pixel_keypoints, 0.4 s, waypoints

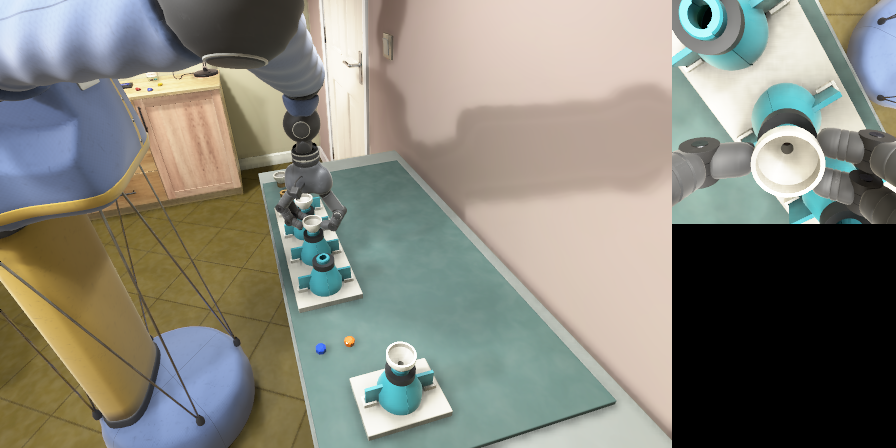R -54 6 947, 6 81 59, -93 -16 32, 38, tips 0 -30 158, 15 31 160, -15 30 160. Base. Camera 668, -6 -82 -58

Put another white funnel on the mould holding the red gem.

R472440500490506498465499503t500493503i500505504m500506503 B500500500
